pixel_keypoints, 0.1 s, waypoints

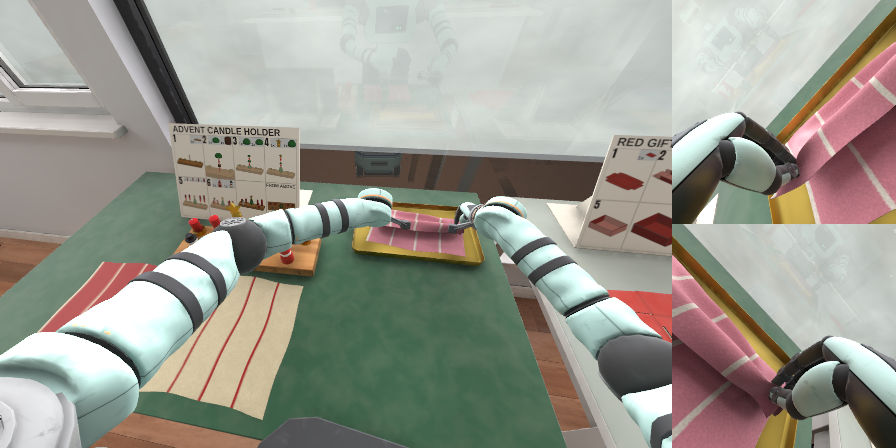R 349 6 708, 7 55 83, 17 -83 54, 0, tips 14 38 102, 17 49 105, 3 47 104. L 123 -15 741, 7 56 83, -16 83 -54, 0, tips 13 -38 102, 15 -48 105, 3 -47 105. Base. Head 15 38. Camera 587, -4 -69 -72

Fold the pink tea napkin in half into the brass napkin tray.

R638464499621509497620500498t502518491i499485494m501495498 L543453501540498498540490499t503481490i501516493m501508496 B501500500 E501500
